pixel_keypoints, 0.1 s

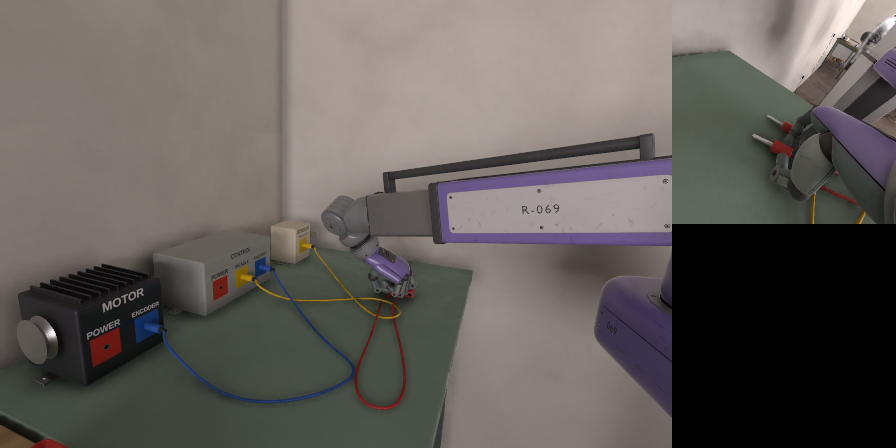R 129 164 873, 3 89 46, 97 9 -23, 0, tips 18 35 104, 19 59 104, 7 32 76, -8 29 70, -16 31 60. Base. Camera 348, 3 -97 -22

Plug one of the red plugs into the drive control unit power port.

R558535497550601499562603497t501511494i502487493m500500496r500499496l500500498 B500500500
